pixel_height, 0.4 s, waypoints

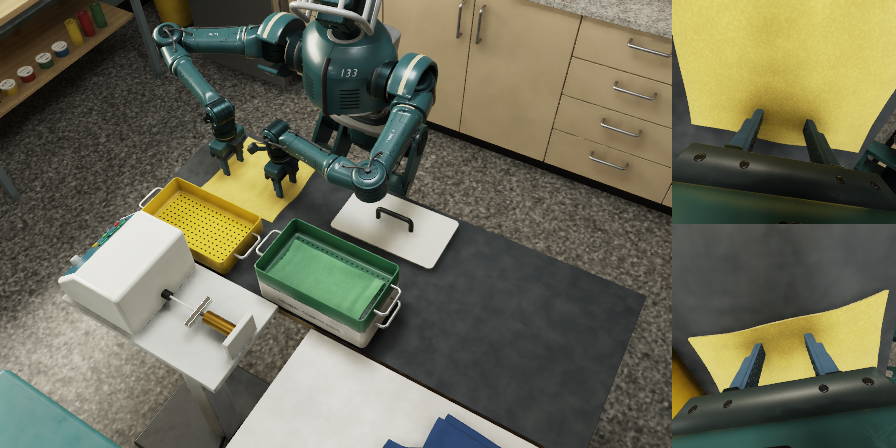R -386 1404 1386, 0 100 1, 52 0 85, 56. L -222 1402 1288, 0 100 0, 52 0 85, 56. Base. Camera 1420, -4 77 63, 100 6 0

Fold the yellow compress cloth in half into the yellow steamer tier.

R233164014500500500500 L285186015500500500500 B500500500
